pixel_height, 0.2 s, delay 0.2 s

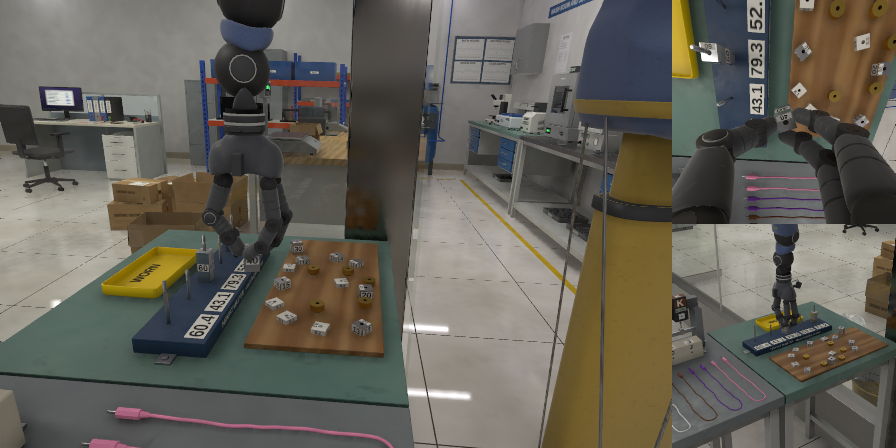R -131 239 619, 0 100 0, 100 0 -8, 8, tips 0 -19 175, 15 20 178, -15 3 176. Base. Camera 373, 1 31 95, 100 -3 0

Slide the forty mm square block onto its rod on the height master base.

R179240157500529501492t500511495i500486495m500496498 B500500500
